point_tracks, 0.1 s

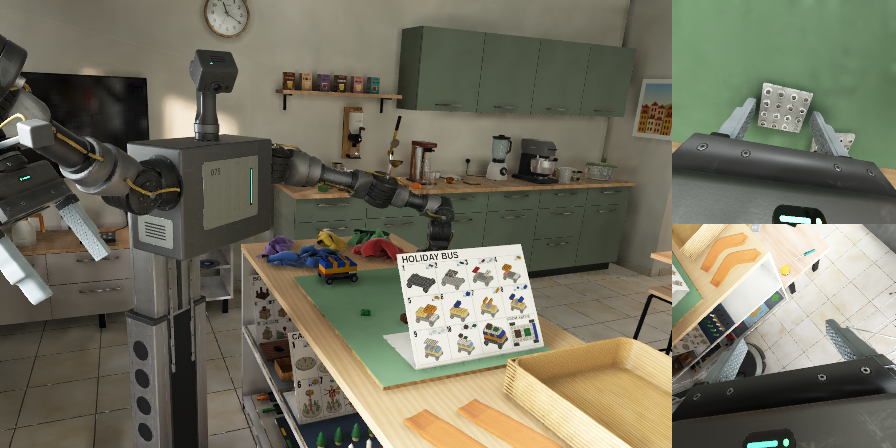R -303 50 580, 52 83 22, -8 31 -95, 110. L 354 223 1836, -5 97 26, -32 -26 91, 75. Base. Camera 702, 5 -97 -26
0: (-0.1, 177.6, 0.553)
1: (99.4, 246.6, 0.641)
2: (32.8, 291.6, 0.518)
10: (436.3, 253.1, 1.806)
11: (426.6, 279.9, 1.880)
12: (439.7, 289.7, 1.793)
base: (0.000, 0.000, 0.000)

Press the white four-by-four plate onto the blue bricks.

0: (-0.3, 177.9, 0.552)
1: (99.3, 246.9, 0.641)
2: (32.6, 292.0, 0.518)
10: (436.4, 253.1, 1.805)
11: (429.2, 281.8, 1.862)
12: (437.1, 287.7, 1.810)
